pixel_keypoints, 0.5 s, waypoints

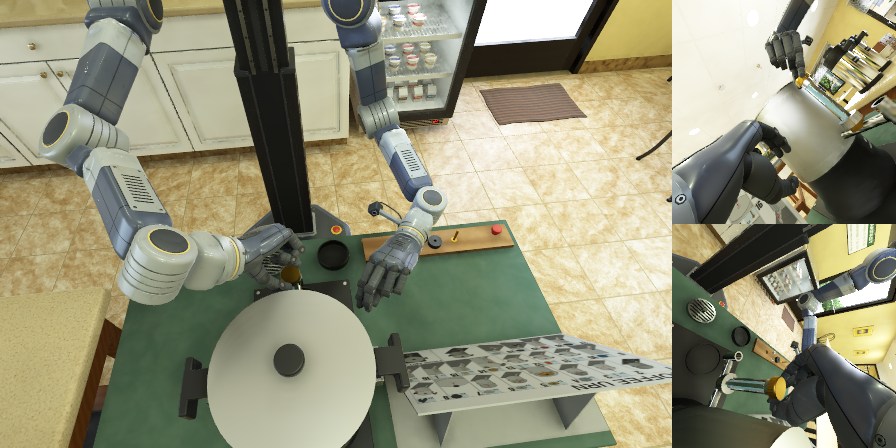R -77 82 590, 51 60 62, 25 -79 57, 18, tips 15 23 125, 15 69 126, 7 44 74, -10 40 66, -22 39 59. L 65 145 660, -31 95 7, 45 9 89, 35, tips 15 -21 124, 24 -71 126, 7 -72 125, -10 -40 66, -21 -39 60. Base. Camera 807, -2 -59 -81

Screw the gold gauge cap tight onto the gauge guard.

R408504506451579509456564492t501512498i502487497m500500497r500500497l501501498 L553524499538610503527616496t500500500i500500500m500500500r500500499l500500499 B500500500
